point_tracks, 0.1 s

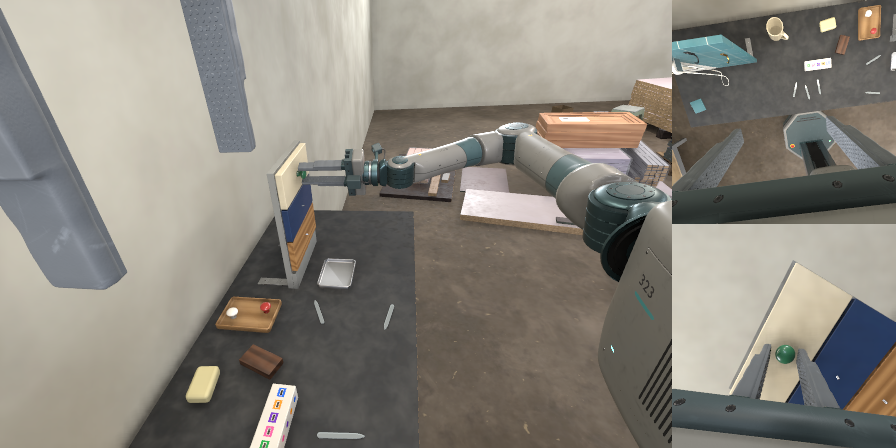R -86 -139 986, -98 -1 18, 13 63 77, 40. L -80 -26 184, 8 86 51, 16 -52 84, 128. Base. Camera 691, -8 -86 -51
0: (346.9, 172.2, 0.964)
1: (301.6, 164.5, 0.963)
2: (306.0, 180.5, 1.009)
10: (73.8, -149.8, 0.123)
11: (235.8, 130.3, 0.247)
12: (66.2, 260.4, 0.122)
base: (0.000, 0.000, 0.000)

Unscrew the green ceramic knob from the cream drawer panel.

0: (346.8, 172.5, 0.964)
1: (303.0, 170.4, 0.979)
2: (304.5, 175.7, 0.994)
10: (73.4, -149.4, 0.123)
11: (235.5, 130.3, 0.247)
12: (65.9, 260.7, 0.122)
